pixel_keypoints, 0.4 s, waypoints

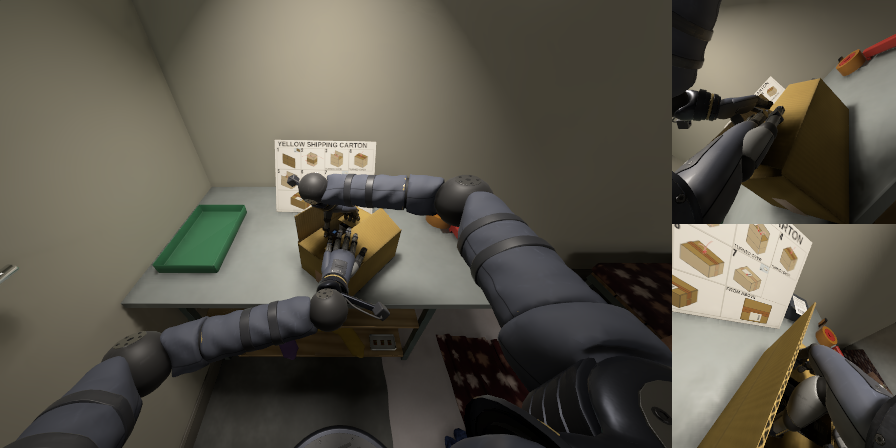R 5 3 724, 0 75 67, 65 -50 57, 90, tips 16 -6 124, 21 99 126, 4 99 125, -13 100 122, -28 100 105. L 22 127 626, -1 33 95, -23 92 -32, 31, tips 56 -104 74, 27 -143 97, 5 -156 98, -18 -145 97, -40 -122 87. Base. Head -19 41. Camera 1397, 0 -75 -66

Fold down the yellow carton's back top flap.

R520436474503499470528475477t499498500i500501500m500504501r500500500l500500500 L504557555503587533506565536t500500500i500500500m498506507r500500500l500499498 B500500500
